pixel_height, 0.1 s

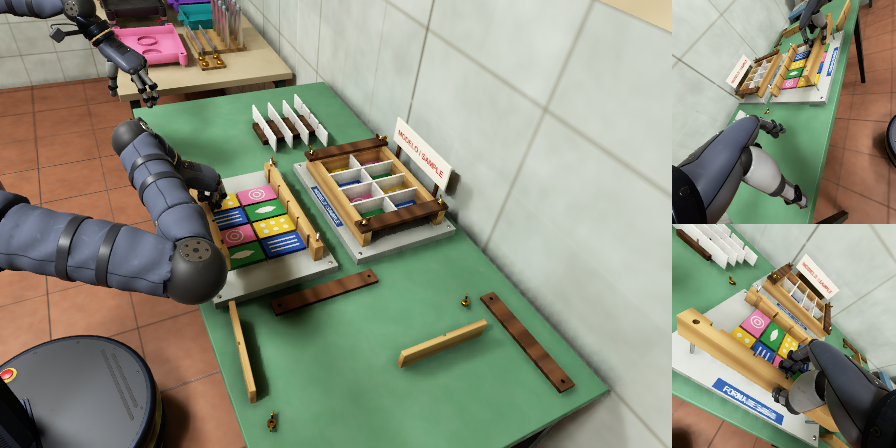R -225 689 764, 2 100 -2, 90 -1 45, 15, tips 15 31 124, 24 61 125, 6 61 126, -10 43 56, -22 42 51. L -463 627 1093, 1 100 0, -95 1 32, 96, tips 15 9 124, 24 -102 125, 6 -102 125, -10 -41 66, -21 -39 60. Base. Camera 801, 6 68 73, 100 -9 0

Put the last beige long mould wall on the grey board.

R202206109501500499485t502519494i498490497m499491496r500500500l500500500 L131096173t500500500m500500500r500500500l500500500
